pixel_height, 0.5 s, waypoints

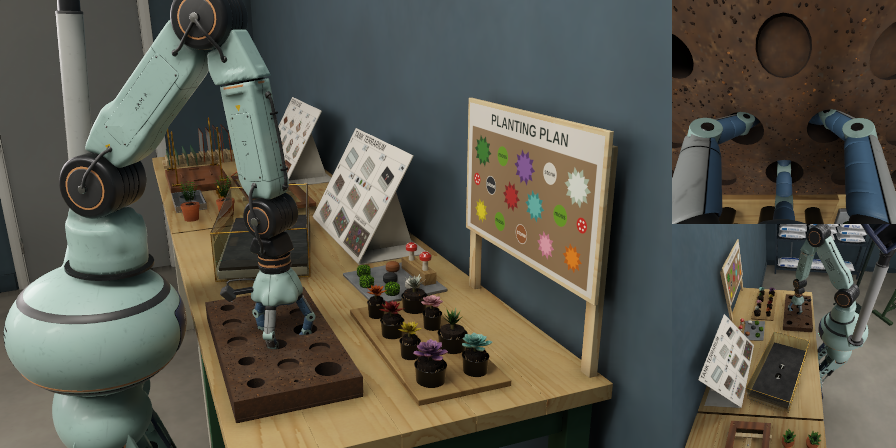R -129 602 1123, 0 100 0, 23 0 97, 55, tips 0 -35 147, 31 17 147, -31 18 147. Base. Camera 626, -1 32 95, 100 4 0

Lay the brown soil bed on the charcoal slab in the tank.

R280341024500500500484t500512497i488493496m513493496 B500500500
